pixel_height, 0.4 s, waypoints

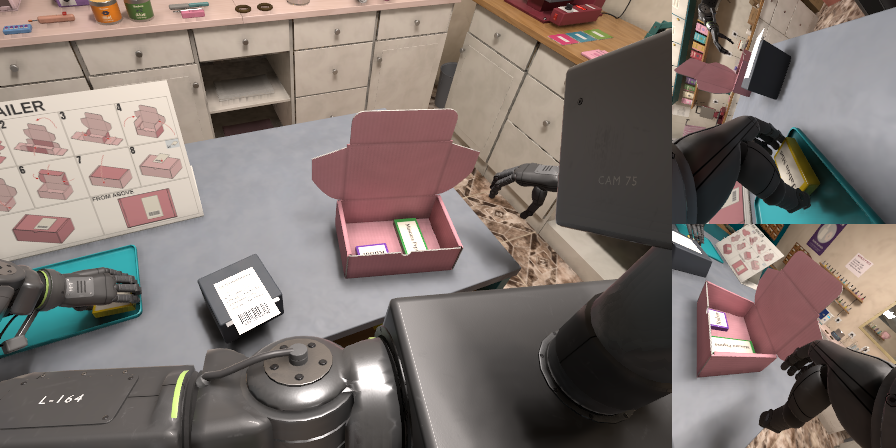R 376 531 544, -13 98 11, -76 -17 63, 58, tips 13 4 105, 17 74 105, 4 74 105, -11 75 103, -23 76 92. L -384 659 370, -11 93 36, -96 0 -28, 67, tips 12 0 104, 17 -80 105, 3 -79 105, -10 -76 102, -23 -79 90. Base. Camera 685, 4 75 66, 100 -5 0

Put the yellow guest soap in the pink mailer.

R508202154500500500499t500500500i500500500m500500500r500500500l500501500 L105293054500500500482t500484501i500508501m500504500r500501500l499501501 B500500500
